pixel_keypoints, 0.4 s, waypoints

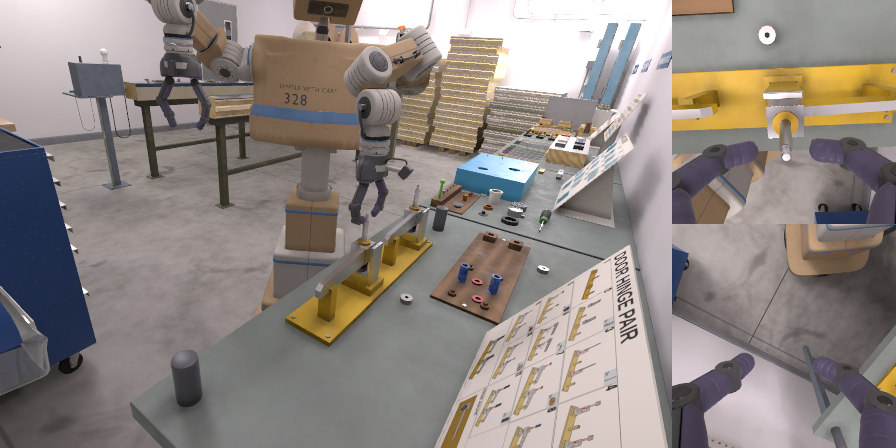R -353 -240 841, -8 90 42, 99 12 -9, 50, tips 0 -33 146, 0 33 147. L 69 -8 777, -5 91 41, -57 31 -76, 38, tips 0 27 130, 0 -27 131. Base. Camera 1311, 8 -90 -42

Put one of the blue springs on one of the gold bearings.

R345264500335345500365349500t500499499i500500500 L554388487542475492553465487t500500500i500500500 B500500500
